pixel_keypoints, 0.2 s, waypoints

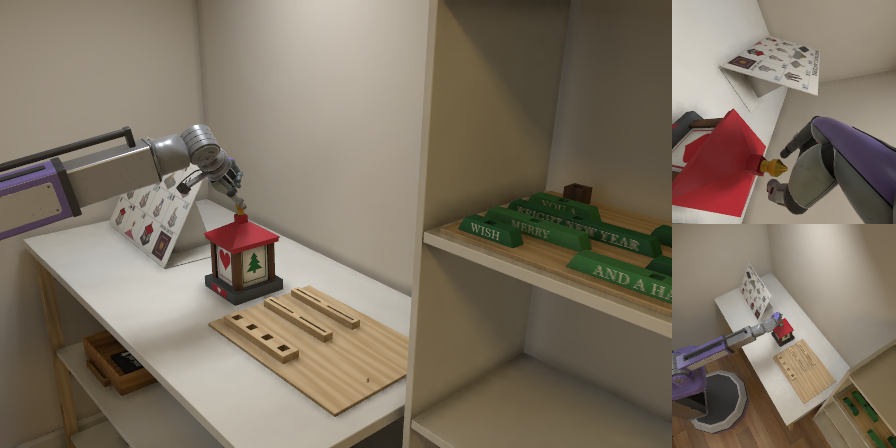R -232 -54 1470, 53 67 53, -43 -32 84, 16, tips 15 23 122, 15 72 123, 6 36 85, -9 31 79, -18 32 70. Base. Camera 1494, 1 -94 -35

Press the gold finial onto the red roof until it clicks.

R369391493403449495400444491t500500500i500500500m500501502r500500500l500500501 B500501500
